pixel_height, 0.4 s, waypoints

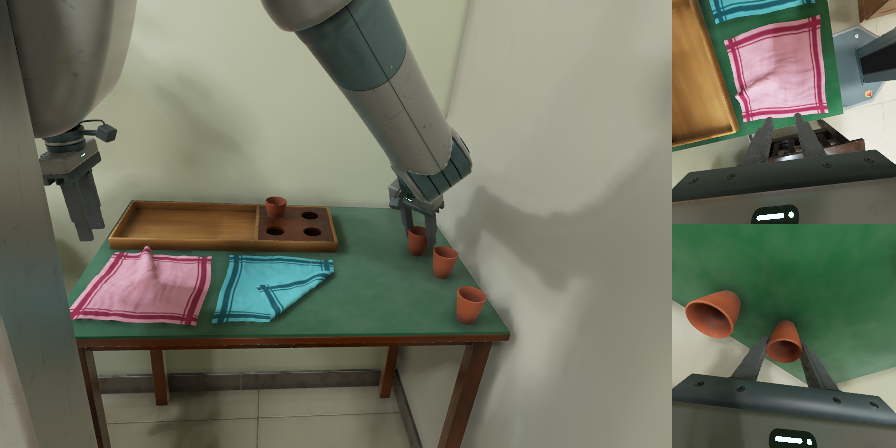R 270 543 1054, 29 91 31, -72 0 69, 58. L -444 458 809, 11 99 1, 4 0 -100, 40. Base. Camera 591, 4 45 89, 100 -9 0

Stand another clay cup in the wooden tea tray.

R419222084500500500496 L091228133 B500500500
